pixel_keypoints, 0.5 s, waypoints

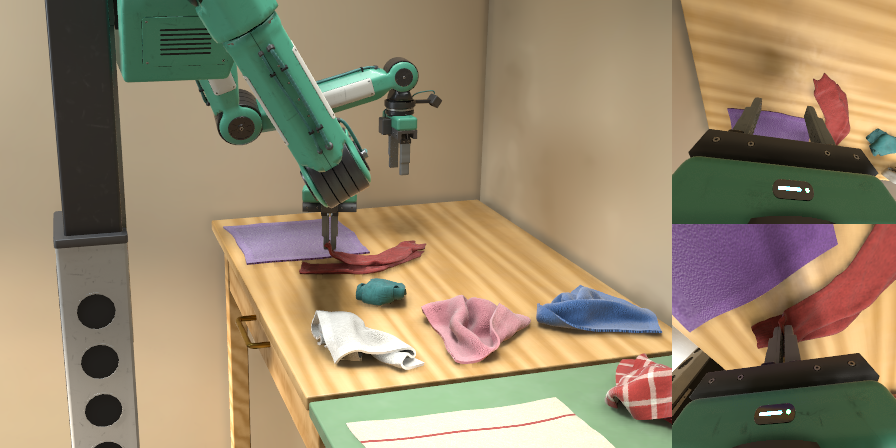R -13 40 2058, 0 96 27, 100 1 -2, 4. L 143 -132 2246, 0 95 30, 27 29 -92, 64. Base. Camera 846, 0 -95 -30

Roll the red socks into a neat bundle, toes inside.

R479462503472544503487544503 L562335500 B500500500
